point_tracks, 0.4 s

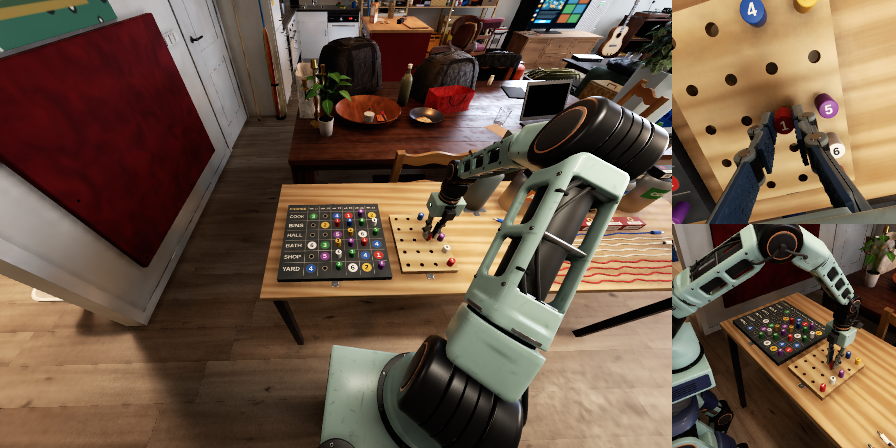R 357 35 847, 0 65 76, 100 -2 2, 21. Base. Camera 1535, 0 -64 -77
0: (440.8, 210.2, 0.756)
1: (424.1, 232.3, 0.847)
2: (434.8, 232.0, 0.847)
base: (0.000, 0.000, 0.000)

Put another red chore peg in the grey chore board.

0: (431.8, 204.2, 0.712)
1: (416.5, 228.1, 0.804)
2: (425.3, 227.9, 0.804)
